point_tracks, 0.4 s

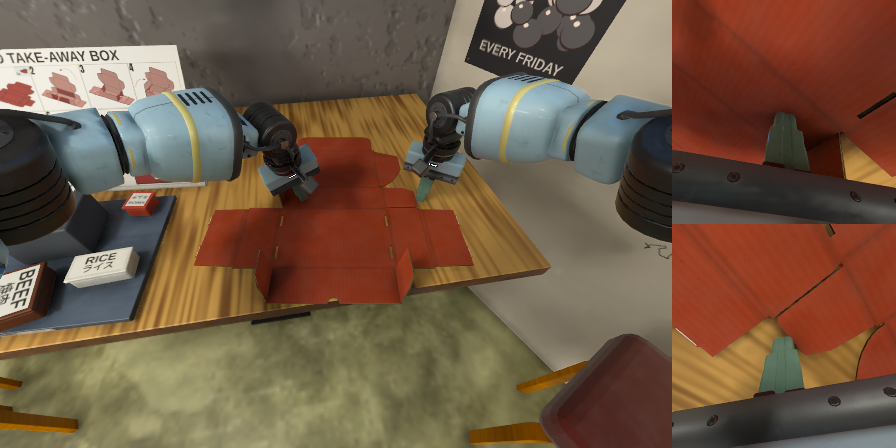R 202 -68 637, -3 64 77, -91 -34 25, 0. L -79 -70 634, 15 41 90, -88 47 -6, 0. Base. Head 0 50. Camera 457, 0 -64 -77
0: (436.5, 151.8, 0.544)
1: (424.6, 195.7, 0.635)
2: (416.3, 193.1, 0.640)
10: (285.2, 162.2, 0.527)
11: (297.8, 195.5, 0.634)
12: (305.3, 191.5, 0.635)
base: (0.000, 0.000, 0.000)
head: (0.000, 0.874)

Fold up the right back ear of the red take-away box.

0: (450.5, 145.4, 0.535)
1: (423.7, 190.1, 0.623)
2: (416.0, 186.0, 0.625)
10: (286.1, 165.7, 0.534)
11: (298.4, 198.2, 0.641)
12: (305.9, 194.3, 0.642)
